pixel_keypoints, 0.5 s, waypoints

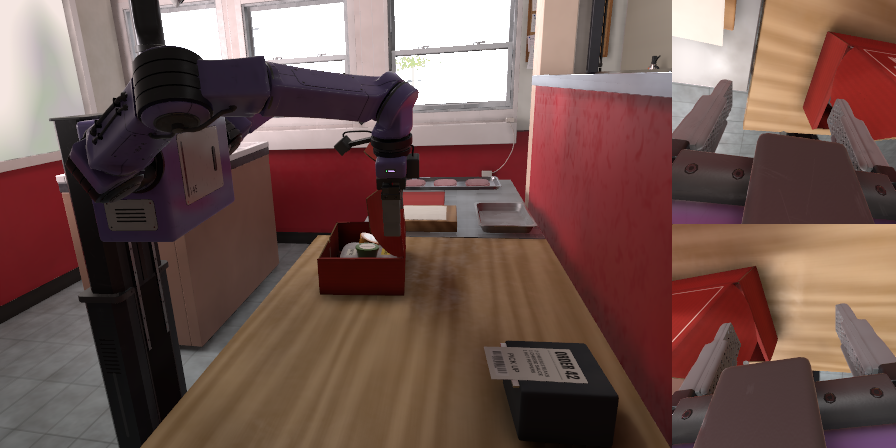R 106 -16 854, 9 87 48, -16 49 -86, 94. L 163 -167 1325, 1 100 10, -15 10 -98, 94. Base. Camera 1264, -6 -96 -29

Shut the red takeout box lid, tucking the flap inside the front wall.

R557390523561461520557504523 L563352468564417465562419468 B500500500
